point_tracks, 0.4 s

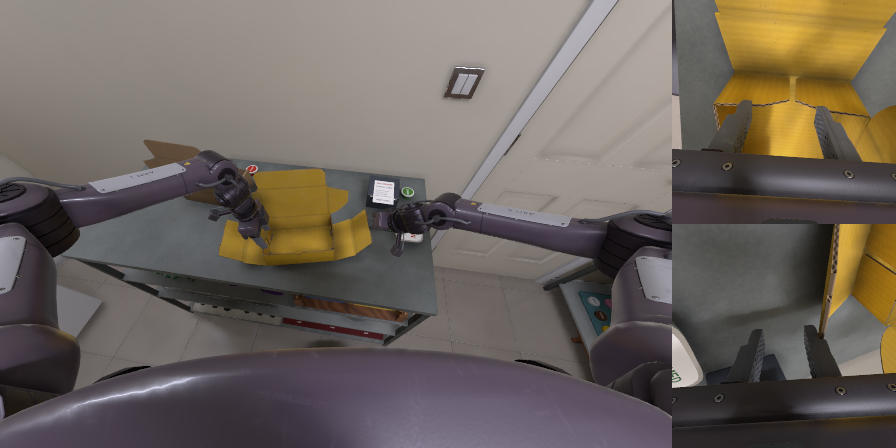R 132 7 769, -37 10 92, -92 -16 -35, 38. L -233 40 734, 14 58 80, -7 -80 59, 60. Base. Head -1 55. Camera 709, 0 -57 -82
0: (395.0, 221.3, 0.658)
1: (380.6, 226.5, 0.779)
2: (366.0, 223.8, 0.759)
10: (247.1, 212.8, 0.637)
11: (265.2, 225.4, 0.757)
12: (262.4, 245.9, 0.710)
base: (0.000, 0.000, 0.000)
head: (-0.015, 0.958)

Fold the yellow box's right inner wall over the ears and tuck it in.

0: (377.6, 215.5, 0.628)
1: (367.7, 222.3, 0.752)
2: (347.0, 218.5, 0.725)
10: (247.6, 213.8, 0.640)
11: (265.5, 226.3, 0.760)
12: (262.7, 246.7, 0.713)
head: (-0.013, 0.959)
